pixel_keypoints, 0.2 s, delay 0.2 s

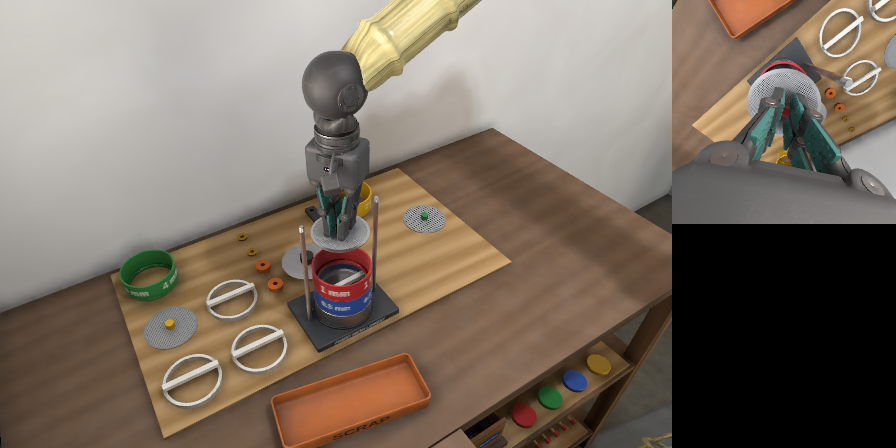R 6 -4 800, 3 76 65, -91 -24 33, 10. Base. Camera 748, -3 -76 -65

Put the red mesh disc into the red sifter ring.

R503451554510539551499535547 B500500500
